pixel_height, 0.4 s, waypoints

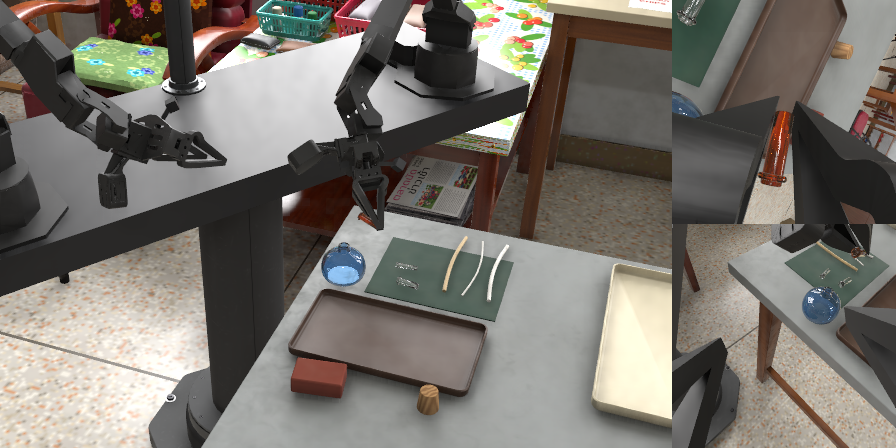R -176 653 1145, 79 54 30, 53 -34 -77, 66. L 73 742 1120, 19 66 -72, -1 -73 -68, 9. Camera 860, 1 55 83, 100 -2 0

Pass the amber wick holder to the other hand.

R208160206500500500500 L360223128492497531495
